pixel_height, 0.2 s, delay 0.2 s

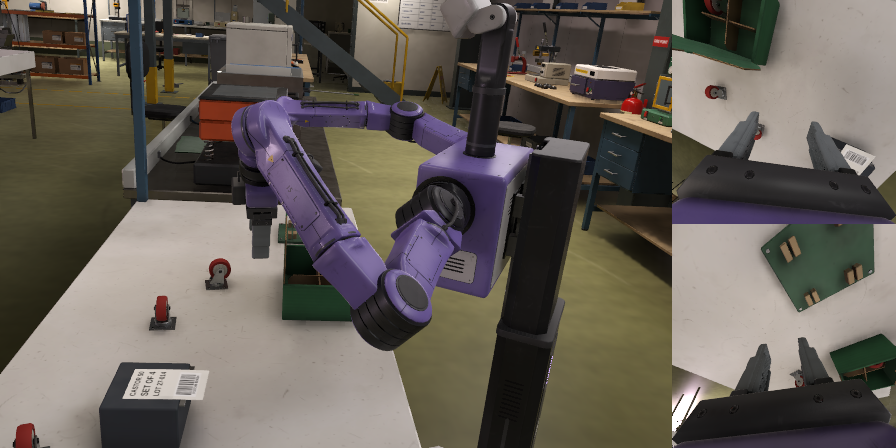R -147 479 1612, -11 94 -33, 96 0 -30, 40. L -108 382 982, -3 96 28, 18 28 -94, 68. Base. Camera 626, 2 33 94, 100 -7 0

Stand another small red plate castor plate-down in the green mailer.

R270187146 L192282202485486511501
